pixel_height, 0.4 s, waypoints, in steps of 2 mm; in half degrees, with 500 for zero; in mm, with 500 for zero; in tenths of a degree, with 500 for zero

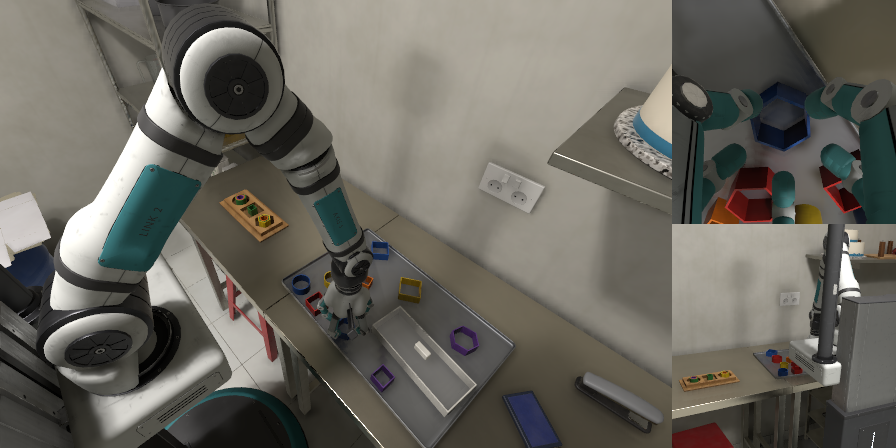R 43 735 421, 0 100 0, -64 0 77, 57, tips 0 -37 146, 34 -11 146, 21 29 147, -22 29 146, -35 -12 147. Base. Camera 1595, 2 69 72, 100 -3 0

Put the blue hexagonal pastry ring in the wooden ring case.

R344324417t500499500i500500501m500500500r500500500l501501500 B500500500
